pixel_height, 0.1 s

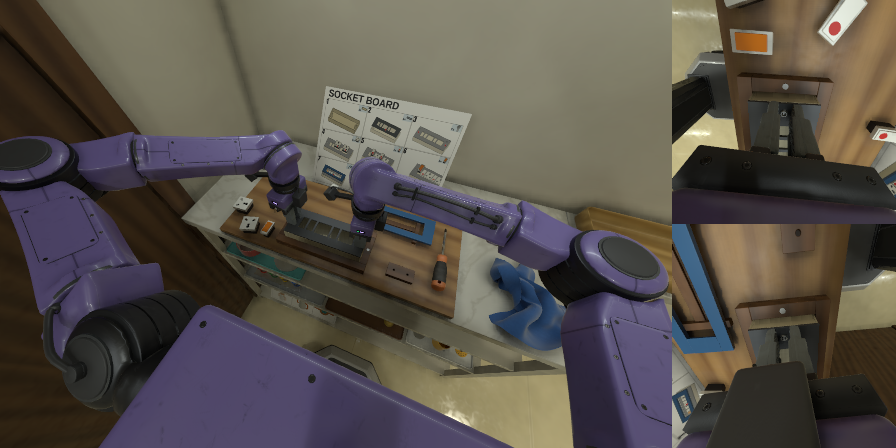R 66 504 304, 0 100 0, -29 0 -96, 16. L -117 503 378, 0 100 0, 48 0 88, 16. Base. Head 22 55. Camera 587, 0 82 57, 100 0 0

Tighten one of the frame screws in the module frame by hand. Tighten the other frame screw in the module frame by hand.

R360238083500535500484 L293216083500535500484
